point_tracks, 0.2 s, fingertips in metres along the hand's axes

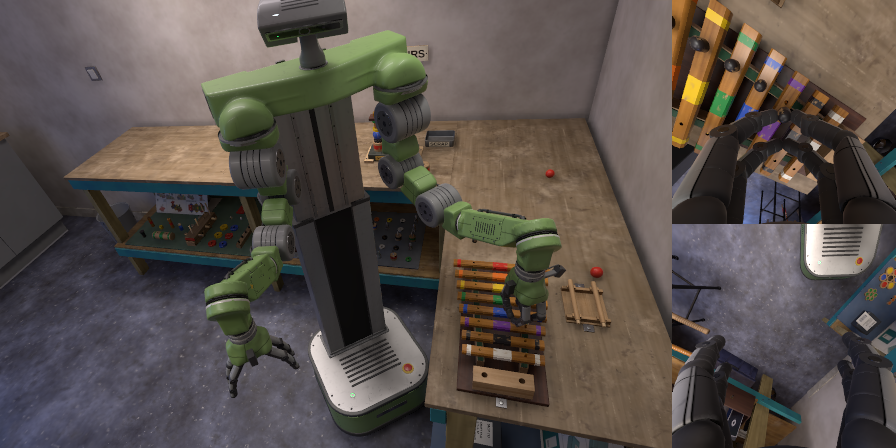R -168 340 923, 15 77 62, 91 -35 21, 126, tips 18 -74 147, 18 74 147, -18 74 147, -18 -74 147. L 445 221 969, 15 77 62, 24 59 -78, 11, tips 18 13 147, 18 -14 146, -18 -8 144, -18 6 145. Base. Camera 955, -15 -77 -62
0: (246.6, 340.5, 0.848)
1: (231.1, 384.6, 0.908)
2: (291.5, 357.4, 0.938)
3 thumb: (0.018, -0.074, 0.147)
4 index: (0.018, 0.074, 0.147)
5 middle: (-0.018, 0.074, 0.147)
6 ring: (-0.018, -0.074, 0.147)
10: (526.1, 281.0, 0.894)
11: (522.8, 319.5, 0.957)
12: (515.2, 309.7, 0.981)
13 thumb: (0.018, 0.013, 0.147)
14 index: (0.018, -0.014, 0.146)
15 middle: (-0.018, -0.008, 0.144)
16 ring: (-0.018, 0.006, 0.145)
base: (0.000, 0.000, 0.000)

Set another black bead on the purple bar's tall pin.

0: (246.5, 340.6, 0.848)
1: (231.1, 384.7, 0.908)
2: (291.5, 357.5, 0.938)
10: (526.6, 281.3, 0.894)
11: (521.8, 317.9, 0.961)
12: (516.9, 311.6, 0.977)
13 thumb: (0.018, 0.008, 0.145)
14 index: (0.018, -0.005, 0.144)
15 middle: (-0.018, -0.006, 0.144)
16 ring: (-0.018, 0.004, 0.144)
